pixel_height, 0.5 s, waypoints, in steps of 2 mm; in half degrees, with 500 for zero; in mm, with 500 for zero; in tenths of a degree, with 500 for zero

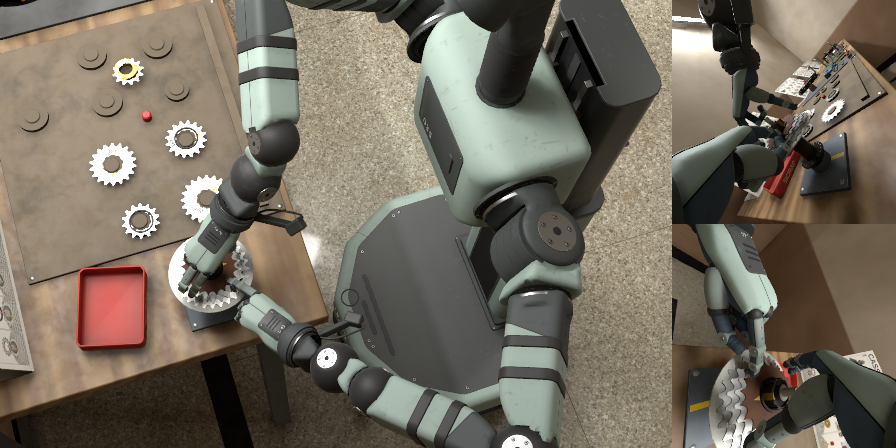R -167 1476 520, -16 98 10, -60 -1 -80, 81, tips 12 -11 103, 20 90 104, 6 90 105, -8 34 55. L -107 1515 460, -38 87 30, 69 48 -53, 0, tips 27 -65 79, 24 -93 102, 4 -34 54, -8 -32 49. Base. Camera 2453, 1 93 37, 100 -1 0

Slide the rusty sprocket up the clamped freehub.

R209267484500500500500t500501501i500497501m500500500r501500500 L250310468500500499500t501499500i499505502m500500500r500500501 B500500500
